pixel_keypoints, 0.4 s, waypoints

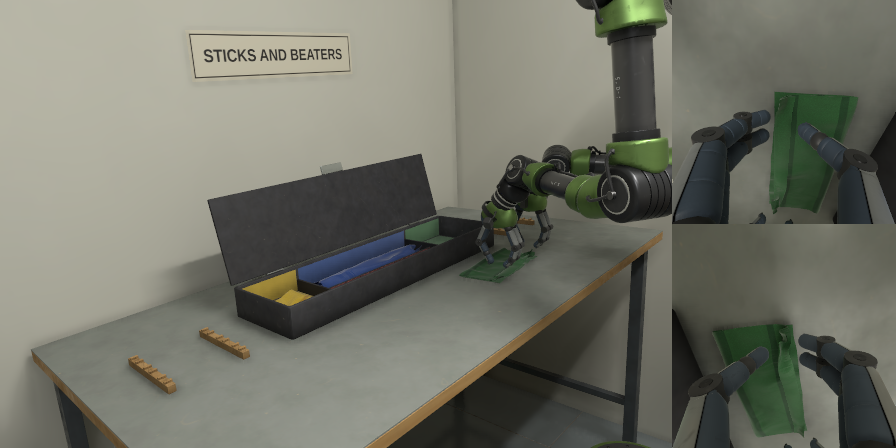R 547 46 1508, 8 97 23, 71 11 -70, 33, tips 0 -26 145, 12 24 147, -12 24 147. L 417 90 1364, 8 97 23, -75 -9 66, 30, tips 0 24 145, 12 -23 146, -12 -23 146. Base. Camera 1295, -8 -97 -24

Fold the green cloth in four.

R693476507683535509703539505t500499500i500500500m500500500 L661483500653549498669553502t500500500i500500500m500500500 B500500500
